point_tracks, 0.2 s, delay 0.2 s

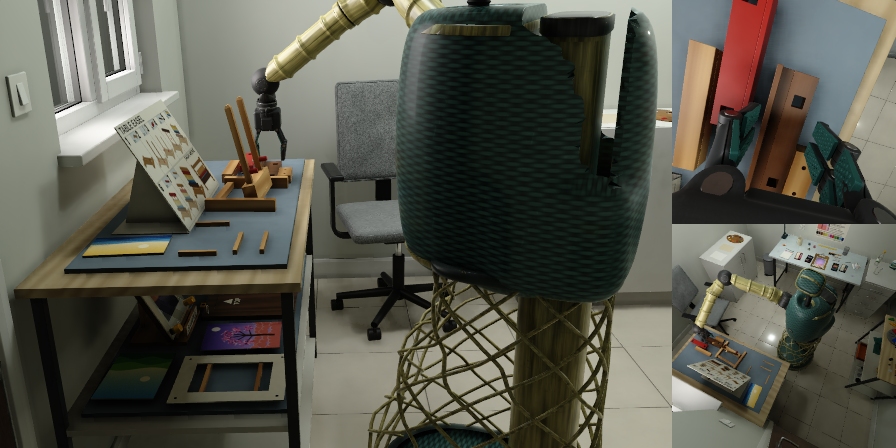R -210 -222 2171, 2 91 41, 100 -3 0, 69. Base. Camera 1347, -2 -95 -33
0: (266.7, 116.5, 2.122)
1: (255.2, 153.6, 2.171)
2: (283.2, 152.9, 2.171)
base: (0.000, 0.000, 0.000)

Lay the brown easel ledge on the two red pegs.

0: (267.2, 122.7, 2.129)
1: (255.7, 159.6, 2.178)
2: (283.6, 158.9, 2.178)
